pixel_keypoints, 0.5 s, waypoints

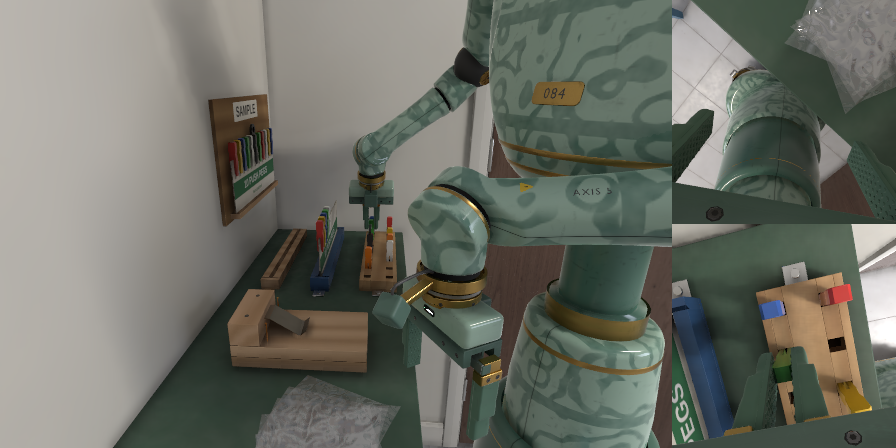R 94 -1 1070, 4 83 55, 99 3 -12, 13. L 121 187 461, 2 94 33, -39 -30 87, 110. Base. Camera 1245, -2 -94 -33

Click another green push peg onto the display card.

R533383465530448466537448468 L611603500 B500500500
